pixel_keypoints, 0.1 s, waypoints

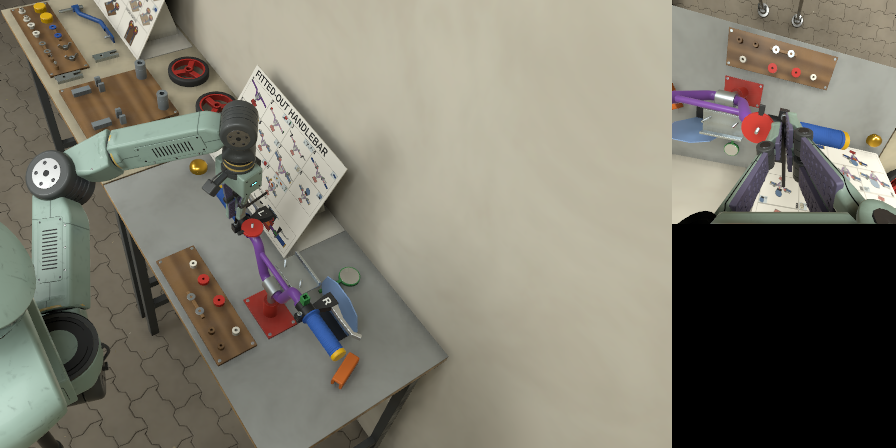R -210 -30 1279, -14 61 78, -74 -59 33, 4. Base. Camera 1263, 14 -61 -78

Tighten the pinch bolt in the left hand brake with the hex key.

R404422500405483499401474500 B499500500
